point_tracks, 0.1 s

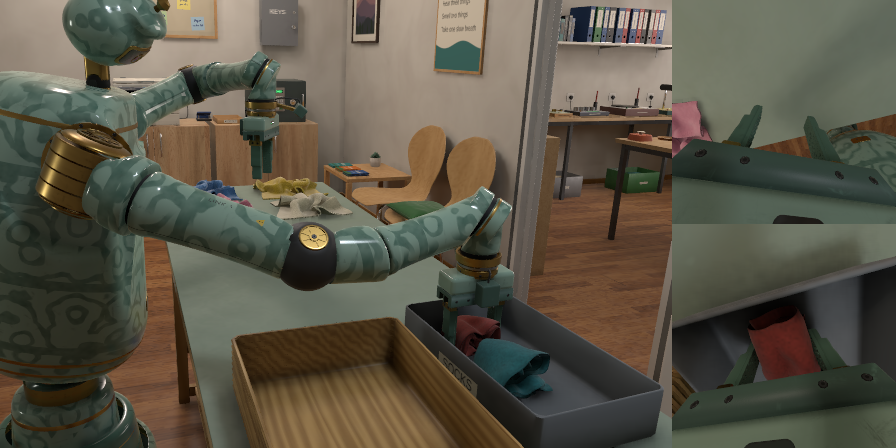R 218 188 980, -2 96 30, 95 -8 32, 66. L -163 -118 1334, -2 96 28, -20 27 -94, 60. Base. Camera 469, 2 -96 -28
0: (475.8, 269.8, 0.944)
1: (445.9, 342.4, 0.966)
2: (492.3, 335.0, 0.993)
10: (260.5, 114.8, 1.300)
11: (255.5, 173.0, 1.296)
12: (267.0, 166.2, 1.371)
base: (0.000, 0.000, 0.000)

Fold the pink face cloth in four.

0: (476.4, 268.0, 0.942)
1: (443.0, 341.3, 0.962)
2: (496.0, 332.9, 0.993)
10: (260.5, 114.8, 1.300)
11: (255.5, 173.0, 1.296)
12: (266.9, 166.2, 1.371)
